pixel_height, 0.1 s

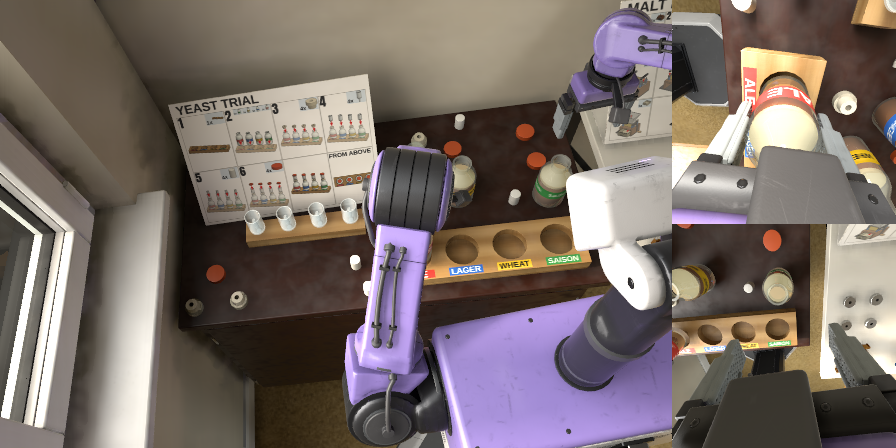R 361 908 662, 0 100 0, 99 0 17, 94. L 44 1084 529, 0 100 1, -1 -1 100, 68. Base. Camera 1193, -10 88 47, 99 11 0

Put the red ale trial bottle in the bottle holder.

R587122285 L414241098500500500490 B500500500
